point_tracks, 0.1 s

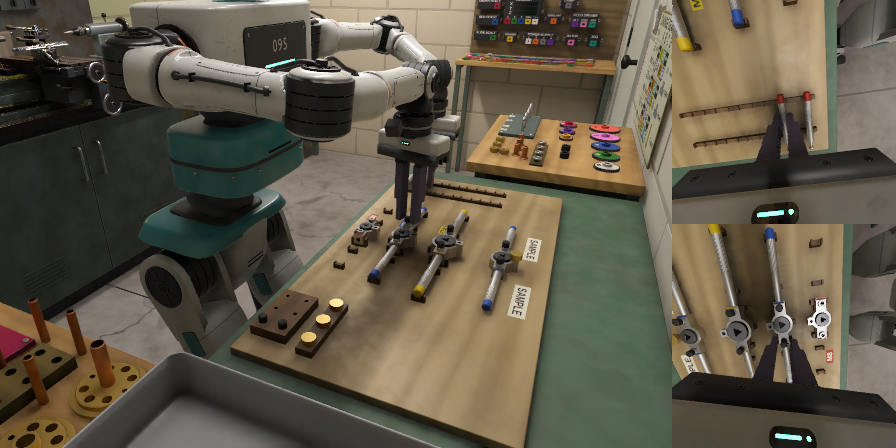R 143 -18 964, 0 90 44, -75 -29 60, 22. L 224 -107 1214, 0 89 45, -90 -19 39, 11. Base. Camera 483, 0 -90 -45
0: (411.1, 155.8, 0.911)
1: (416.1, 216.9, 0.952)
2: (398.5, 211.0, 0.977)
10: (429.0, 133.1, 1.160)
11: (418.9, 179.2, 1.220)
12: (430.9, 181.1, 1.208)
base: (0.000, 0.000, 0.000)

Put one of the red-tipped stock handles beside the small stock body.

0: (411.3, 156.0, 0.912)
1: (417.2, 217.4, 0.951)
2: (397.5, 210.8, 0.979)
10: (428.9, 133.8, 1.161)
11: (420.9, 180.2, 1.219)
12: (428.7, 181.5, 1.211)
